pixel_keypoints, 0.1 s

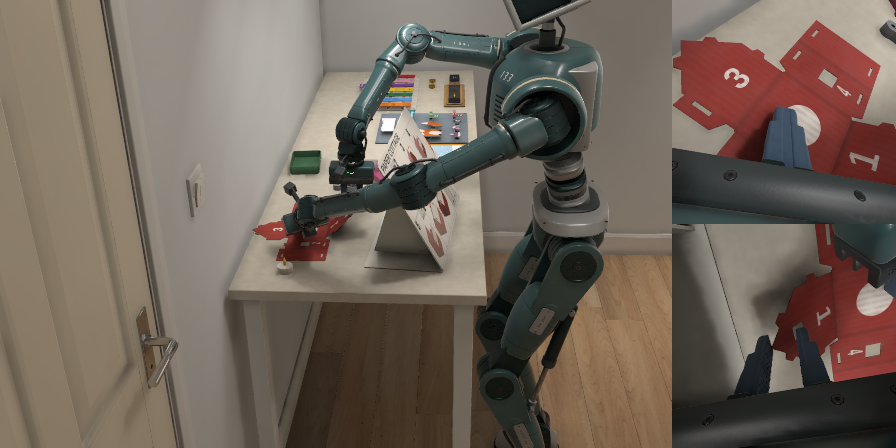R 42 -45 2227, 3 89 46, -99 -2 11, 25. L -91 9 2252, -14 20 97, 94 -27 19, 0. Base. Camera 1871, -5 -89 -45

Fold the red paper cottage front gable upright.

R503397497511462498497461497 L470492501468505501461508501 B500500500
